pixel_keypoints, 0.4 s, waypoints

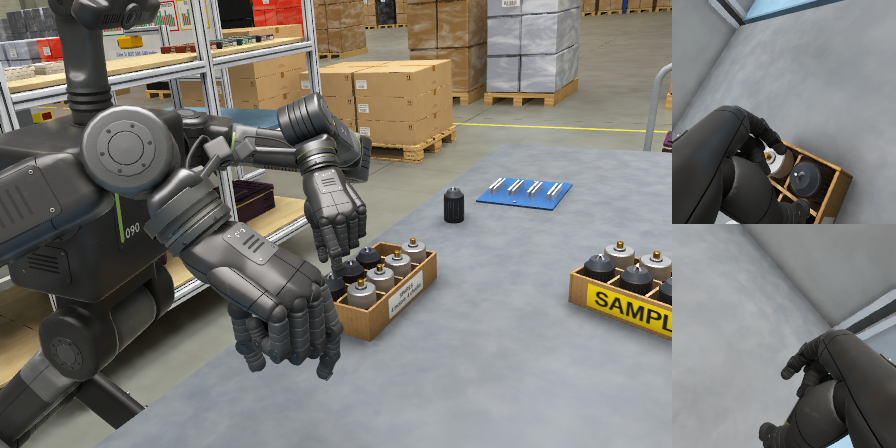R -41 123 511, 9 93 36, 95 3 -31, 32, tips 15 14 124, 15 79 125, 7 43 74, -10 40 66, -21 39 59. L -8 58 849, 9 93 36, -33 -31 89, 33, tips 15 -13 124, 15 -79 125, 7 -42 71, -10 -40 62, -22 -40 56. Base. Camera 456, -9 -93 -36

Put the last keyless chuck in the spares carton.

R436519500425697501482707499t500500500i500500500m500500499r500500500l500500500 L523383532523490527535505534t500499500i500500500m499499502r500500503l500499501 B500500500
